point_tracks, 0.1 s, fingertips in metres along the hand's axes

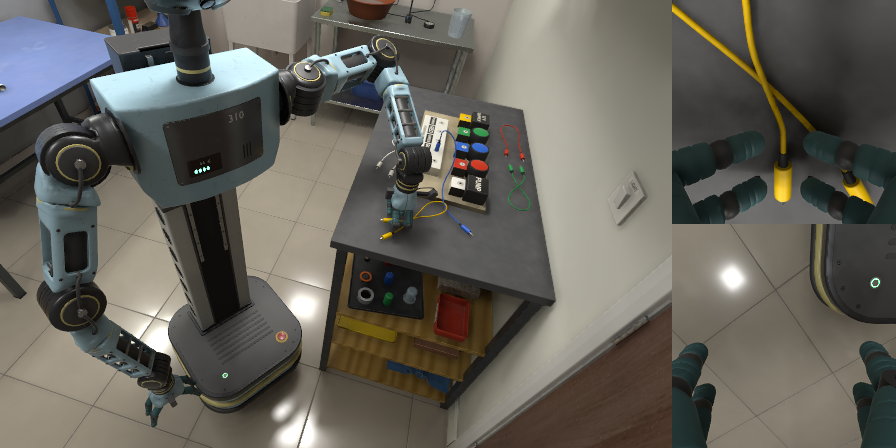R -464 510 1070, -9 69 72, 76 -41 50, 112, tips 19 -66 131, 19 66 131, -19 66 131, -19 -66 131. L 173 -7 1086, -10 69 72, 3 72 -69, 23, tips 19 20 109, 19 -20 109, -19 -19 109, -19 19 109. Base. Camera 1612, 9 -69 -72
0: (163.3, 385.2, 0.984)
1: (150.0, 416.5, 1.037)
2: (194.9, 386.5, 1.103)
3 thumb: (0.019, -0.066, 0.131)
4 index: (0.019, 0.066, 0.131)
5 middle: (-0.019, 0.066, 0.131)
6 ring: (-0.019, -0.066, 0.131)
10: (404.0, 189.7, 1.000)
11: (395.6, 226.2, 1.071)
12: (393.5, 215.5, 1.101)
13 thumb: (0.019, 0.020, 0.109)
14 index: (0.019, -0.020, 0.109)
15 middle: (-0.019, -0.019, 0.109)
16 ring: (-0.019, 0.019, 0.109)
base: (0.000, 0.000, 0.000)

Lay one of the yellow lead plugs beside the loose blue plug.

0: (163.2, 385.1, 0.984)
1: (149.9, 416.5, 1.037)
2: (194.9, 386.4, 1.103)
10: (402.8, 193.5, 1.010)
11: (394.7, 229.5, 1.081)
12: (392.6, 218.8, 1.111)
15 middle: (-0.019, -0.020, 0.109)
16 ring: (-0.019, 0.020, 0.109)
